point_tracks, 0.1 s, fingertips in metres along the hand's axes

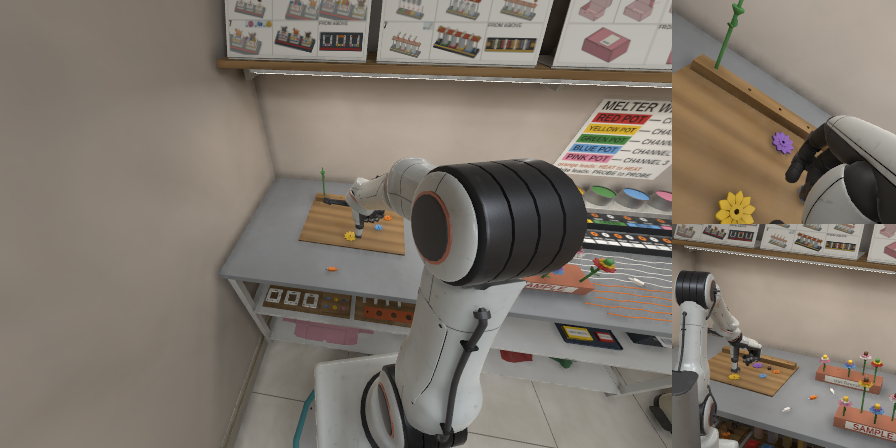R 99 12 876, 1 70 71, 30 -68 67, 30, tips 22 31 157, 23 102 158, 8 62 105, -14 57 94, -30 56 84. Base. Camera 688, 0 -71 -71
0: (362.6, 202.5, 0.791)
1: (358.7, 230.6, 0.860)
2: (361.6, 221.8, 0.893)
3 thumb: (0.022, 0.031, 0.157)
4 index: (0.023, 0.102, 0.158)
5 middle: (0.008, 0.062, 0.105)
6 ring: (-0.014, 0.057, 0.094)
7 little: (-0.030, 0.056, 0.084)
base: (0.000, 0.000, 0.000)

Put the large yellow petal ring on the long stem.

0: (353.5, 206.0, 0.796)
1: (350.2, 233.7, 0.864)
2: (353.2, 224.9, 0.898)
3 thumb: (0.023, 0.031, 0.157)
4 index: (0.023, 0.103, 0.158)
7 little: (-0.030, 0.056, 0.085)
